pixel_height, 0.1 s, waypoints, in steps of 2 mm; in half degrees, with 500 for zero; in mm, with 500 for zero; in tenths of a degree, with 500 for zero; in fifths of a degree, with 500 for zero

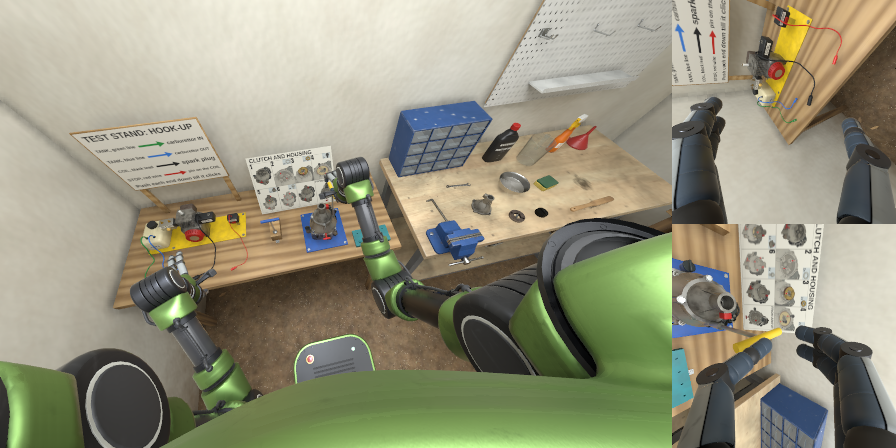R -17 636 568, -36 59 72, -26 -81 53, 26, tips 0 -22 145, 12 21 146, -12 21 147. L -458 686 236, -46 65 61, 39 76 -51, 126, tips 0 75 145, 12 -74 147, -12 -74 147. Base. Head -12 58. Camera 1834, 0 85 53, 100 0 0

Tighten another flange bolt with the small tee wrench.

R335183599501410500500t500500499i500500500m500501500 L190274574 B500499500 E498500
